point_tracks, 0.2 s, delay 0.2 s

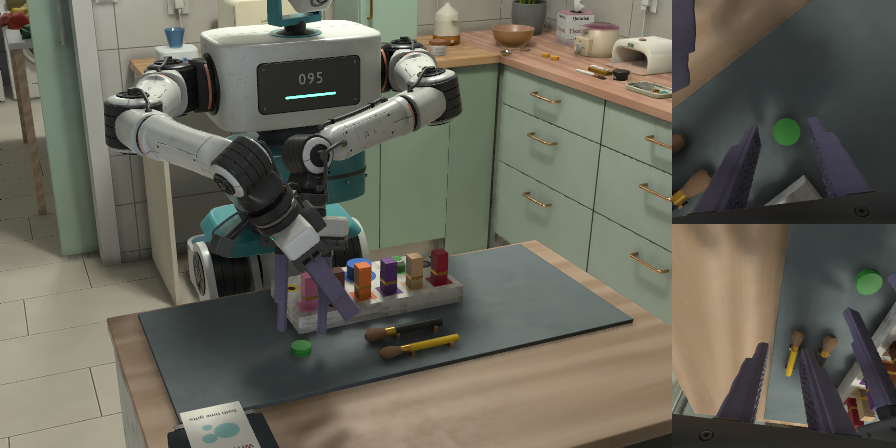R 9 111 1218, 50 71 50, -37 -35 86, 33. L -52 153 1323, -3 100 7, -99 -4 13, 51. Base. Camera 698, -1 -93 -38
0: (297.3, 242.3, 1.158)
1: (348.5, 309.9, 1.195)
2: (334.4, 293.9, 1.241)
10: (303.3, 245.0, 1.314)
11: (278.4, 321.4, 1.327)
12: (323.7, 324.2, 1.318)
base: (0.000, 0.000, 0.000)

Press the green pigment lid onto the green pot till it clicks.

0: (297.6, 242.5, 1.158)
1: (348.6, 310.2, 1.195)
2: (334.5, 294.2, 1.241)
10: (303.4, 246.4, 1.315)
11: (278.4, 322.8, 1.329)
12: (323.7, 325.5, 1.320)
